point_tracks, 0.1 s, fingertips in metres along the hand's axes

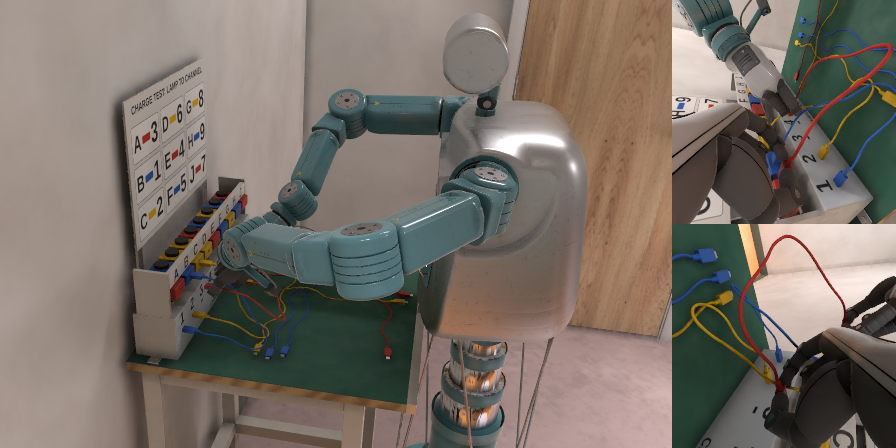R -223 120 1424, -68 60 42, -19 42 -89, 3, tips 17 34 106, 21 59 108, 7 46 63. L -238 125 1277, -61 68 41, -12 43 -89, 3, tips 17 -34 106, 21 -59 108, 6 -45 63. Base. Camera 847, 5 -90 -43
0: (266.9, 246.0, 1.373)
1: (233.4, 276.1, 1.434)
2: (229.9, 281.4, 1.413)
3 thumb: (0.017, 0.034, 0.106)
4 index: (0.021, 0.059, 0.108)
5 middle: (0.007, 0.046, 0.063)
10: (246.2, 246.1, 1.227)
11: (210.2, 290.6, 1.266)
12: (213.7, 284.3, 1.287)
13 thumb: (0.017, -0.034, 0.106)
14 index: (0.021, -0.059, 0.108)
15 middle: (0.006, -0.045, 0.063)
base: (0.000, 0.000, 0.000)

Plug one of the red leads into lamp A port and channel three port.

0: (258.8, 261.9, 1.387)
1: (225.2, 292.5, 1.443)
2: (222.5, 297.2, 1.425)
3 thumb: (0.019, 0.052, 0.096)
4 index: (0.021, 0.044, 0.098)
5 middle: (0.007, 0.045, 0.063)
10: (237.0, 252.0, 1.241)
11: (202.6, 293.9, 1.286)
12: (206.2, 288.6, 1.304)
13 thumb: (0.018, -0.049, 0.098)
14 index: (0.021, -0.045, 0.098)
